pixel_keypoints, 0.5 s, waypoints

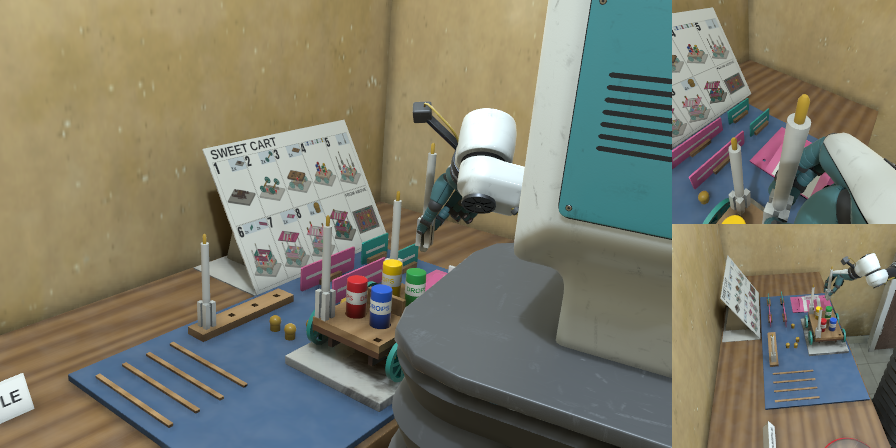R 145 -2 1146, -47 74 48, 45 -27 85, 17, tips 15 30 124, 24 62 126, 6 62 125, -10 42 56, -22 42 51. Base. Camera 617, 3 -94 -34

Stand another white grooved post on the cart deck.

R652472503609555519616550506t502517494i499491497m500492497r500500500l501499501 B500499500
